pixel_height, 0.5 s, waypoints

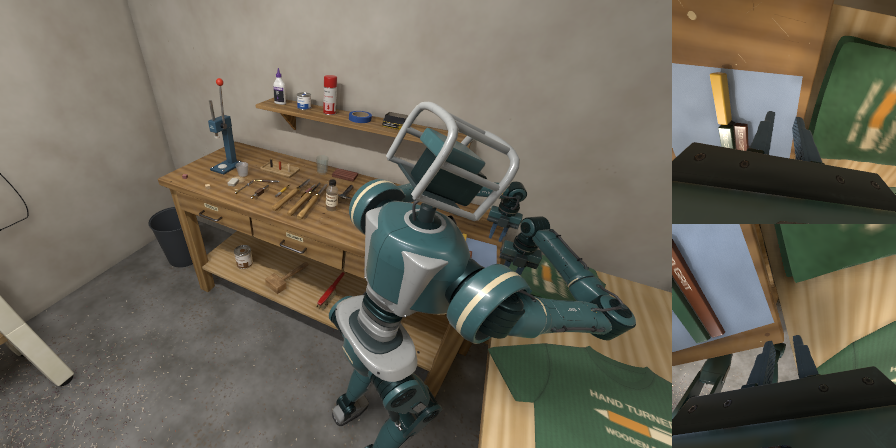R 633 755 760, 0 100 -1, 89 0 -45, 26. L 680 759 979, 1 100 0, 86 0 -51, 26. Base. Camera 836, 3 59 80, 100 -5 0

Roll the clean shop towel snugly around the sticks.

R495266054499493500500 L495239057500485500500 B500500500
